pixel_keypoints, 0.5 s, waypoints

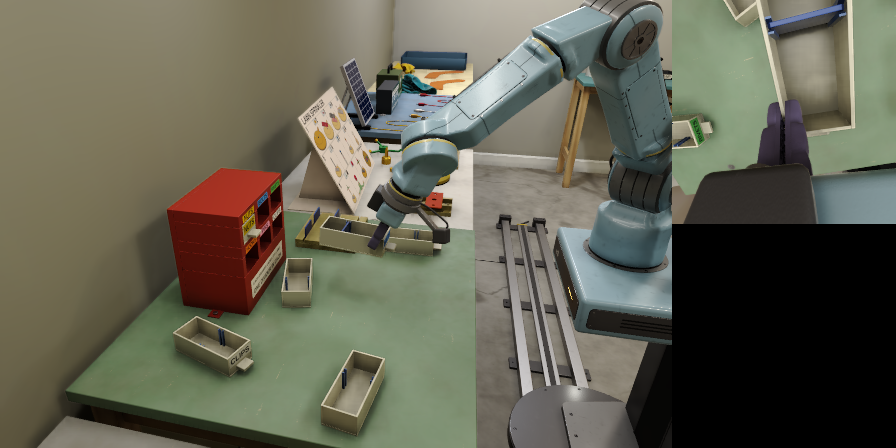R 70 30 873, -40 75 53, 32 -43 84, 2. Base. Camera 552, -1 -89 -45

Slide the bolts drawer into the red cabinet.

R514415486482499490485492485 B500500500
